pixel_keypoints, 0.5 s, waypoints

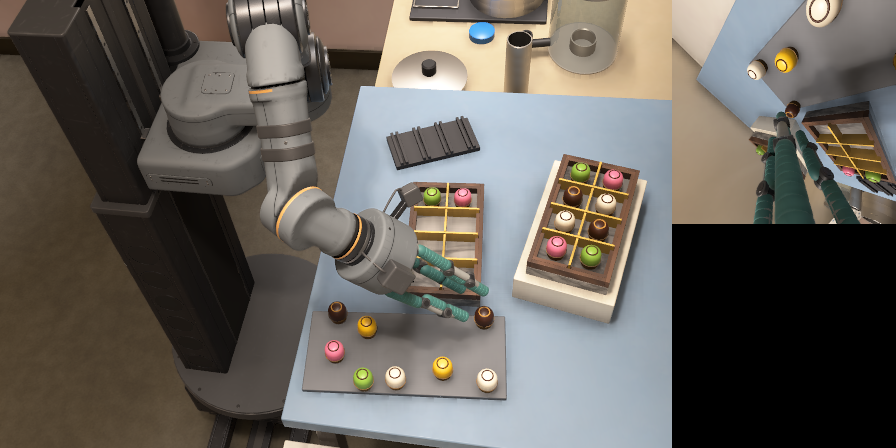R 181 101 1160, 77 39 51, -64 45 62, 37. Base. Camera 1947, -12 -59 -80

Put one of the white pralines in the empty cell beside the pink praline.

R576636467656689454625703461 B500500500
